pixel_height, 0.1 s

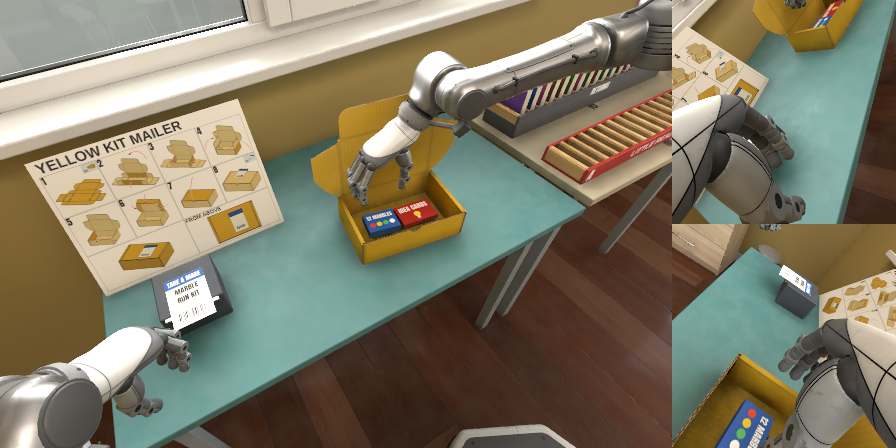R 64 505 535, 0 100 0, -94 0 -34, 75, tips 11 5 134, 25 96 135, 7 96 136, -12 97 131. L -273 507 164, 0 100 0, -24 0 -97, 39, tips 14 -23 135, 25 -79 135, 7 -78 135, -11 -79 132. Base. Camera 649, -5 75 66, 100 7 0

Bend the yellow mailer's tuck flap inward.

R382190144500500500501t500500500i500500500m500500500r500501500 L166382143500500500501t500500500i500500500m500500500r500500500 B500502485
